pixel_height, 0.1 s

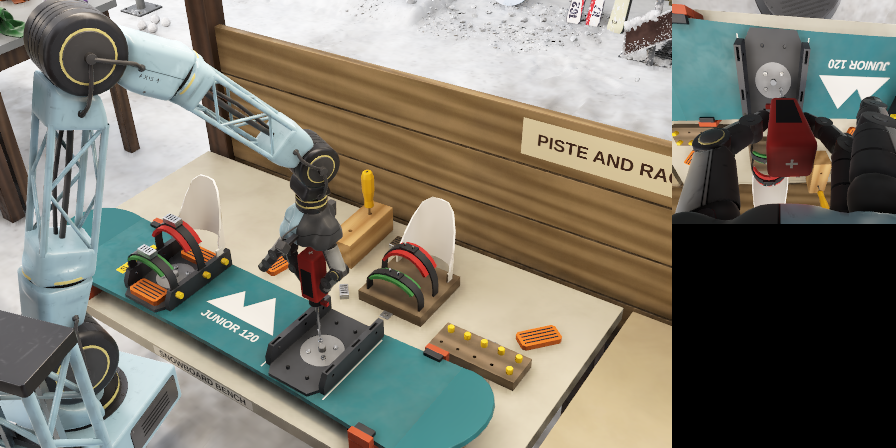R -104 1008 1240, -5 100 2, -79 -5 62, 34, tips 0 -28 174, 30 106 172, 0 30 178, -30 95 176. Base. Camera 1239, -4 58 81, 100 6 0

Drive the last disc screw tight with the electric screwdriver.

R314280224500499501485t500535484i500502499m500445468r500500500 B500500500
